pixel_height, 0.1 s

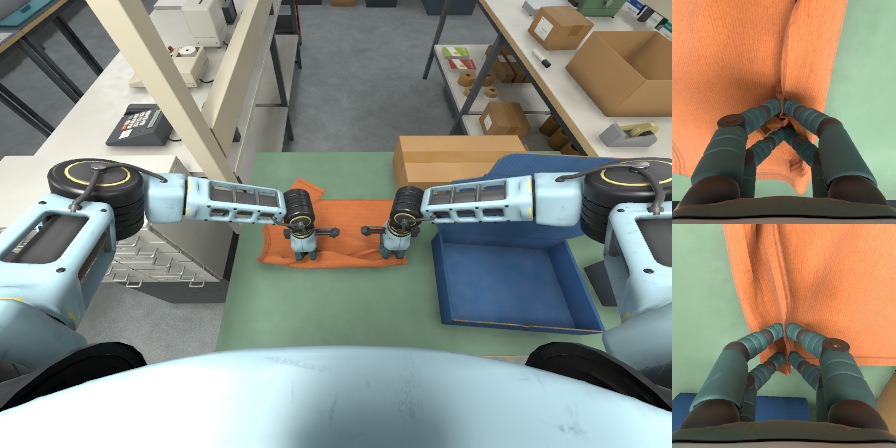R 153 654 288, 0 100 0, 0 0 100, 0, tips 18 -7 132, 19 9 133, -19 11 132, -19 -6 132. L -82 663 287, 0 100 -1, 0 -1 -100, 0, tips 18 5 133, 19 -10 133, -19 -5 131, -19 5 131. Base. Head 0 60. Camera 690, 0 87 50, 100 0 0

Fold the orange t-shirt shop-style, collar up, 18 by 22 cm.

R388248039500500500500t500527483i500462472m500461474r500535473 L307250027t500472482i500539472m500534474r500466473 E499500
